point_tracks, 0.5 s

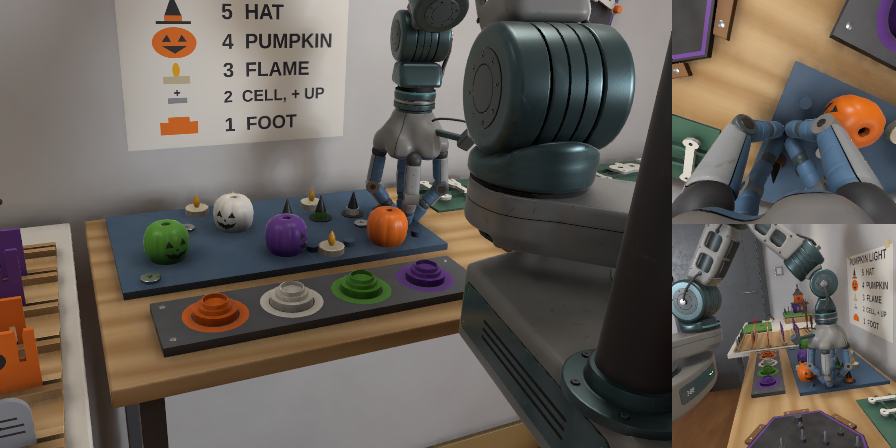R 106 -20 968, -4 92 39, -100 -3 -2, 10, tips 0 -14 156, 15 0 156, 0 15 156, -13 0 156. Camera 377, 4 -92 -38
0: (410.4, 134.3, 0.922)
1: (413.3, 210.3, 0.969)
2: (393.9, 209.7, 0.968)
3: (0.000, -0.014, 0.156)
4: (0.015, 0.000, 0.156)
5: (0.000, 0.015, 0.156)
6: (-0.013, 0.000, 0.156)

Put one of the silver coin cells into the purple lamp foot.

0: (411.6, 123.4, 0.916)
1: (411.2, 200.3, 0.962)
2: (398.3, 199.9, 0.962)
3: (0.000, -0.008, 0.154)
4: (0.006, 0.000, 0.152)
5: (0.000, 0.005, 0.152)
6: (-0.004, 0.000, 0.151)
